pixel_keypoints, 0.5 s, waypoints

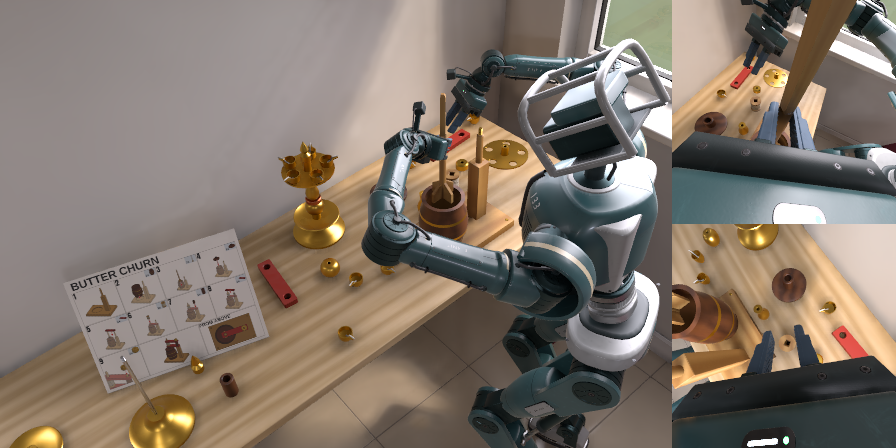R 326 -283 1860, -46 72 52, -25 -66 71, 29. L 264 -205 1608, 58 -17 80, 79 36 -49, 17. Base. Camera 2141, -11 -71 -70

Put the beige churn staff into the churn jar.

R636300500 L583430545609424545602421539 B500500500
